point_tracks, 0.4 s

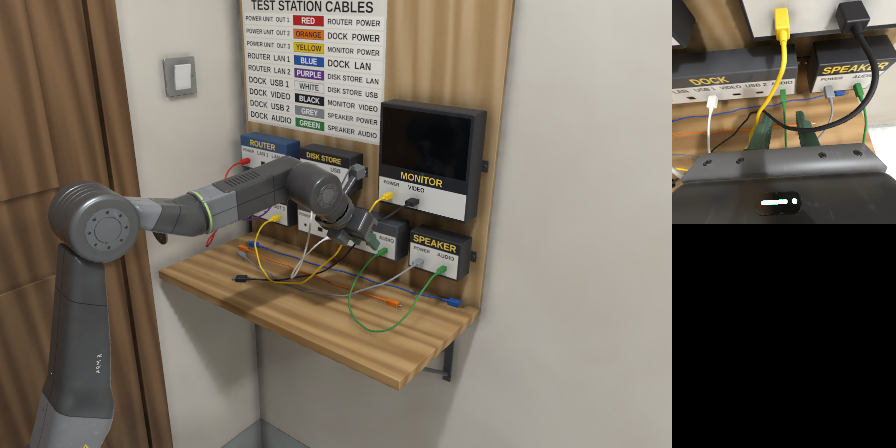R 62 36 1199, 44 44 78, 79 23 -58, 34. Base. Camera 1426, 0 -93 -37
0: (339.4, 214.1, 1.106)
1: (354.3, 237.2, 1.215)
2: (375.3, 243.5, 1.184)
base: (0.000, 0.000, 0.000)

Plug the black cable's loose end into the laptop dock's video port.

0: (317.9, 218.3, 1.032)
1: (329.0, 242.0, 1.145)
2: (353.0, 247.4, 1.120)
